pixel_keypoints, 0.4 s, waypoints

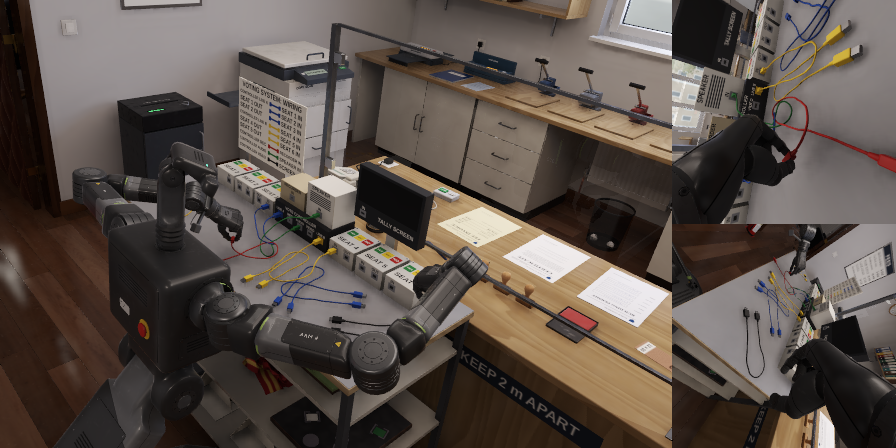R 235 199 1459, 17 72 67, -67 -42 61, 20, tips 15 22 125, 15 71 126, 7 44 75, -10 40 66, -21 39 60. L -345 46 1951, -7 58 81, -100 -7 -4, 0, tips 16 -37 124, 16 -58 126, 6 -45 63, -10 -43 56, -22 -42 51. Base. Camera 1941, 9 -87 -49

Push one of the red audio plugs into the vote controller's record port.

R590570500600624498585610502t500500500i500500500m500500500r500500499l500500500 L392491506396522507401524504t501490498i502510497m500500501r500500500l500500500 B500500500
